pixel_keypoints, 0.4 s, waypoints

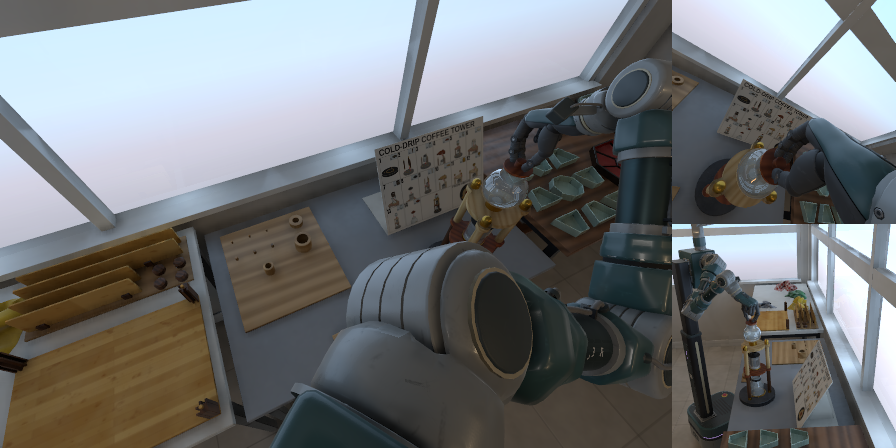R 372 -128 590, 1 61 80, -18 -78 60, 13, tips 15 30 124, 23 58 125, 6 58 125, -11 43 55, -22 42 51. Base. Head -61 53. Camera 846, 0 -60 -80

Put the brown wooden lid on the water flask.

R717326513686412517679402504t502514496i499492497m500493497r500500500l501500500 B500500500 E501500
